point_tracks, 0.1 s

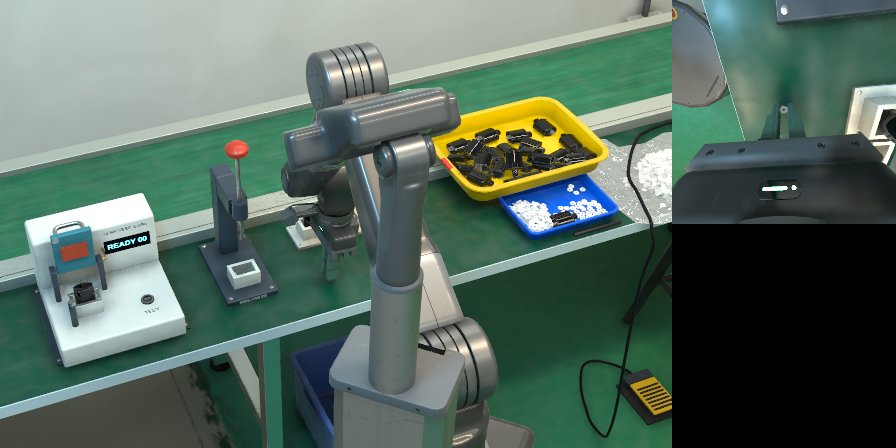R -12 87 2108, -7 79 61, -39 -59 71, 10. Camera 1430, 1 -77 -63
0: (333.1, 219.0, 2.035)
1: (331.8, 274.4, 2.097)
2: (325.5, 264.5, 2.119)

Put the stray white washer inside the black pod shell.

0: (333.6, 212.8, 2.025)
1: (331.7, 267.9, 2.090)
2: (326.3, 259.4, 2.108)
